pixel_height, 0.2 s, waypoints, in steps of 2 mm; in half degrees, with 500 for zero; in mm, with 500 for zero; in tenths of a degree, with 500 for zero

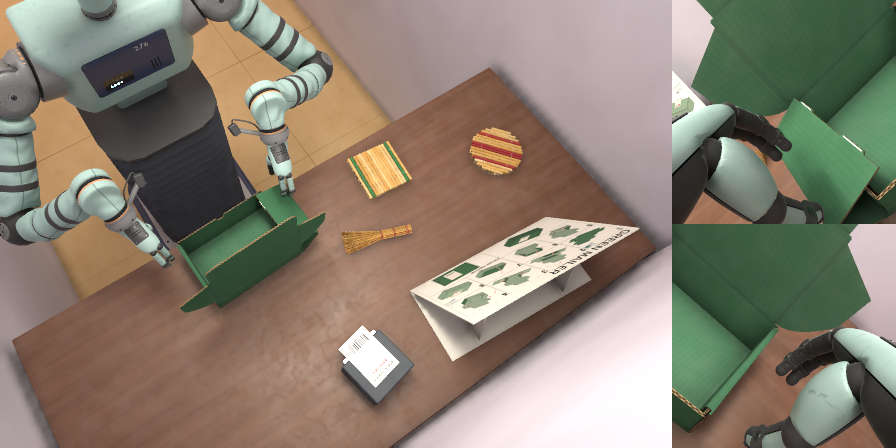R -352 1125 387, 11 99 7, 61 -1 -79, 51, tips 13 7 104, 18 70 106, 3 71 106. L -100 1125 555, -11 99 -7, -50 1 86, 50, tips 13 -8 104, 17 -71 105, 4 -71 106. Base. Camera 2051, 3 93 37, 100 -3 0

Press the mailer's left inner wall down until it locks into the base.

R159247463502513500499t501500500i500501500m500499499 L277180463501488502501t500500500m500499500 B500500500
